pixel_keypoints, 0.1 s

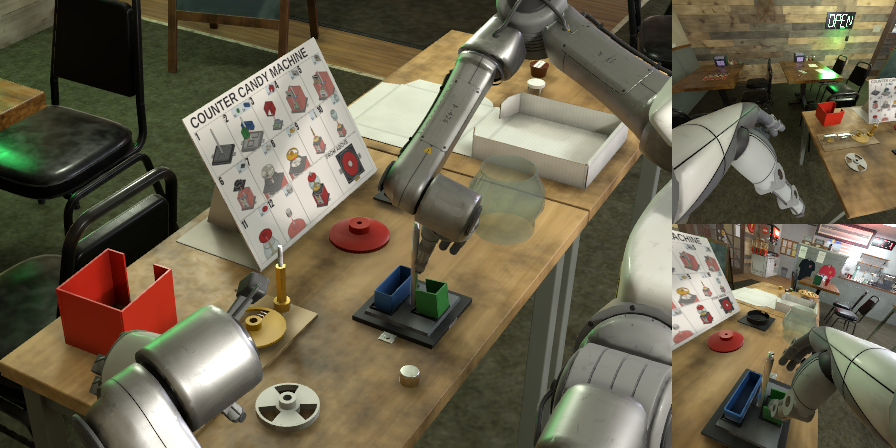R 151 45 1712, -26 64 72, 53 -53 67, 55, tips 13 15 134, 25 86 135, 7 86 136, -12 87 131. L -151 162 1049, 22 44 87, 91 22 -34, 104, tips 9 10 133, 25 -112 135, 6 -113 135, -11 -113 131. Base. Camera 1092, 0 -84 -54

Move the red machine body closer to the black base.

R617424483580520483604480485t500500500i500500500m500500500r500500500 L300681500t500500500m500500500 B500500500
